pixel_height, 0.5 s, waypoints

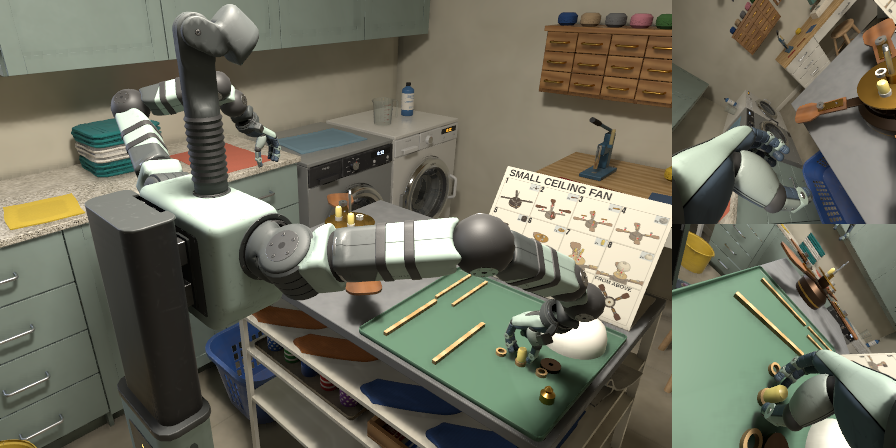R 374 680 832, 0 100 0, -48 0 88, 28, tips 13 19 105, 20 60 105, 5 60 105, -8 34 55. L -198 430 1366, 0 100 0, -59 0 -81, 48, tips 13 -9 104, 17 -70 106, 4 -70 105, -10 -71 103. Base. Camera 712, -1 42 91, 100 1 0

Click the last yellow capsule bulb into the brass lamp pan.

R521352033500500500486t500508500i500491500m500493500r500501500 L267160282500500500501t500500500i501500499m500499501r500500500
